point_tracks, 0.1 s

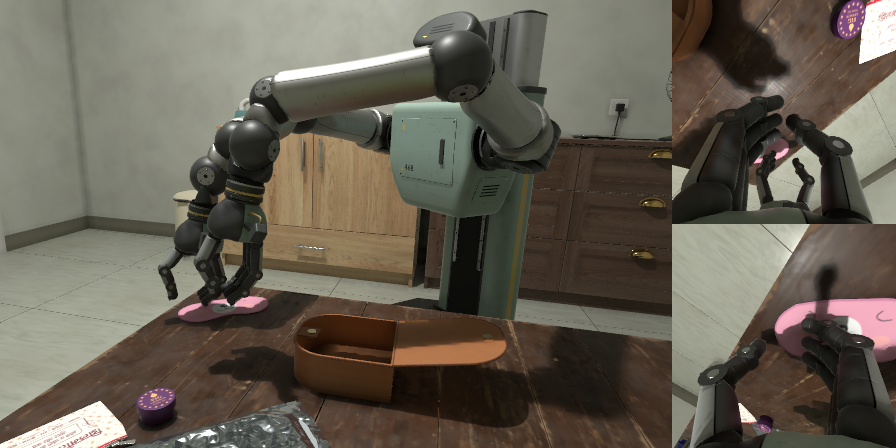R -288 134 838, -22 97 12, 86 13 49, 40, tips 0 -30 145, 23 28 147, 0 28 147, -23 28 147. L -181 104 687, -24 96 14, -86 -14 -49, 3, tips 0 11 145, 23 -9 147, 0 -9 147, -23 -9 147. Camera 379, 3 -97 -23
0: (199.3, 232.4, 0.823)
1: (172.4, 290.5, 0.823)
2: (203.9, 292.2, 0.852)
3: (0.000, -0.030, 0.145)
4: (0.023, 0.028, 0.147)
5: (0.000, 0.028, 0.147)
6: (-0.023, 0.028, 0.147)
10: (238.3, 215.6, 0.670)
11: (215.7, 286.9, 0.681)
12: (229.9, 287.9, 0.692)
13: (0.000, 0.011, 0.145)
14: (0.023, -0.009, 0.147)
15: (0.000, -0.009, 0.147)
16: (-0.023, -0.009, 0.147)

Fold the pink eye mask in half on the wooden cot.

0: (199.6, 241.5, 0.827)
1: (172.6, 299.3, 0.827)
2: (204.1, 300.7, 0.856)
10: (238.4, 215.8, 0.670)
11: (215.8, 287.1, 0.681)
12: (230.0, 288.1, 0.692)
13: (0.000, 0.012, 0.145)
